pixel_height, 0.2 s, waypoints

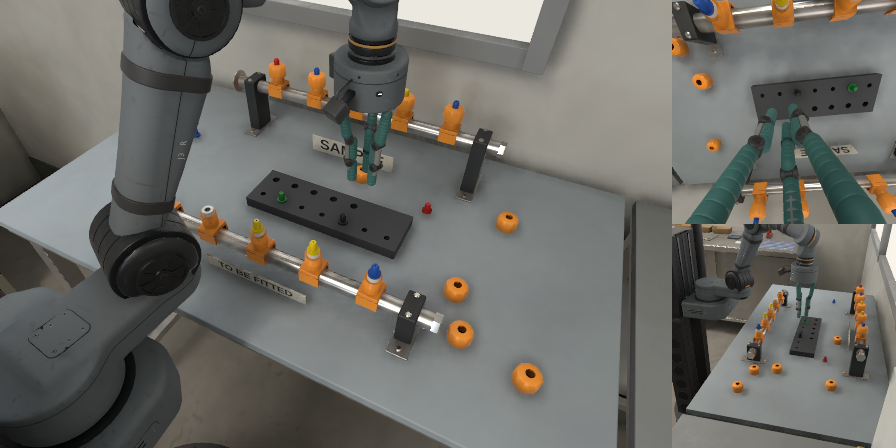R 48 445 561, 0 100 1, -98 0 -18, 23. Base. Camera 600, 0 71 70, 100 -1 0

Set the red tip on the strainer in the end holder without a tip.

R389163154502500498500 B500500500
